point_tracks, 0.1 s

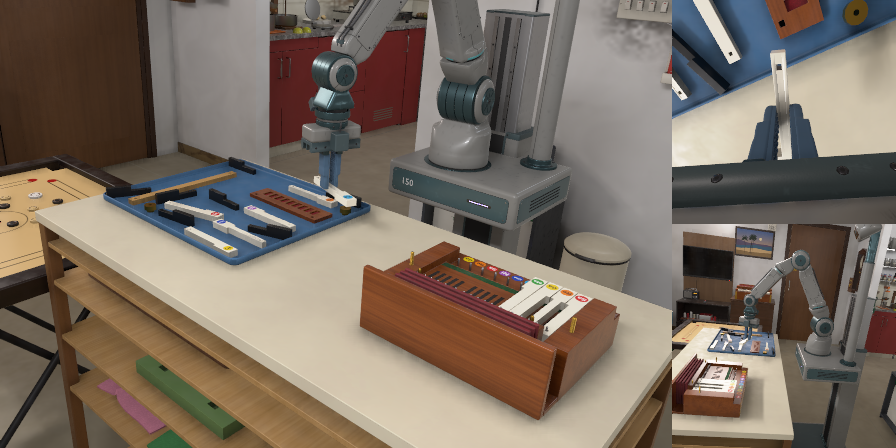R -14 -87 1292, -5 92 39, 87 -15 47, 10. Base. Camera 551, 4 -92 -39
0: (330.9, 123.8, 1.246)
1: (321.6, 181.8, 1.285)
2: (334.5, 180.1, 1.299)
base: (0.000, 0.000, 0.000)

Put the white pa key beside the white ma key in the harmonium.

0: (350.0, 124.5, 1.195)
1: (342.7, 185.0, 1.235)
2: (349.9, 183.1, 1.248)
